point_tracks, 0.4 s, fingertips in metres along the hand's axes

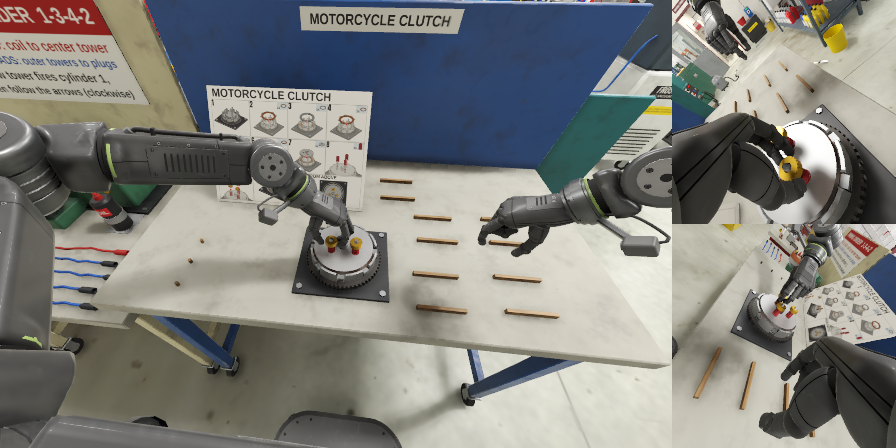R 288 39 442, 0 66 75, -90 -33 29, 27, tips 13 12 105, 12 66 105, 5 37 62, -8 34 55, -18 33 50. L -11 33 521, 0 67 74, -100 -4 4, 25, tips 16 -21 104, 21 -60 105, 5 -58 105, -8 -34 50, -18 -33 44. Base. Camera 508, 0 -66 -75
0: (540.7, 193.9, 0.353)
1: (513.3, 249.8, 0.436)
2: (484.6, 240.4, 0.449)
3 thumb: (0.013, 0.012, 0.105)
4 index: (0.012, 0.066, 0.105)
5 middle: (0.005, 0.037, 0.062)
6 ring: (-0.008, 0.034, 0.055)
7 little: (-0.018, 0.033, 0.050)
10: (328.5, 195.3, 0.432)
11: (318.6, 238.3, 0.522)
12: (340.5, 239.3, 0.520)
13 thumb: (0.016, -0.021, 0.104)
14 index: (0.021, -0.060, 0.105)
15 middle: (0.005, -0.058, 0.105)
16 ring: (-0.008, -0.034, 0.050)
17 little: (-0.018, -0.033, 0.044)
base: (0.000, 0.000, 0.000)

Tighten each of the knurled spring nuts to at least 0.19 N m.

0: (540.6, 193.9, 0.353)
1: (513.3, 249.8, 0.436)
2: (484.4, 240.3, 0.449)
3 thumb: (0.012, 0.012, 0.105)
5 middle: (0.004, 0.037, 0.062)
7 little: (-0.018, 0.032, 0.050)
10: (329.1, 195.4, 0.432)
11: (317.6, 239.7, 0.520)
12: (341.8, 238.1, 0.523)
13 thumb: (0.014, -0.018, 0.104)
14 index: (0.020, -0.061, 0.105)
15 middle: (0.005, -0.061, 0.105)
16 ring: (-0.008, -0.035, 0.053)
17 little: (-0.017, -0.033, 0.048)
